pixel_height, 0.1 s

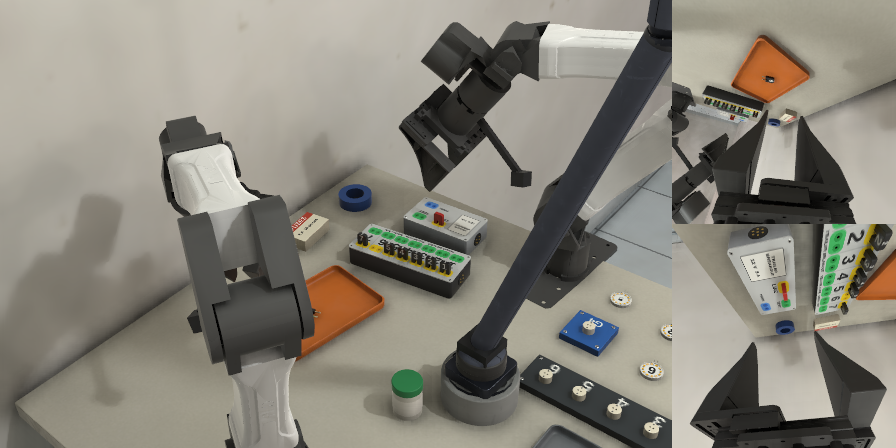R 126 721 1108, -48 82 33, -57 0 -82, 75. L -160 712 864, 24 83 51, -93 4 38, 40. Camera 846, -3 59 81, 100 6 0

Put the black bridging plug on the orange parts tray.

done
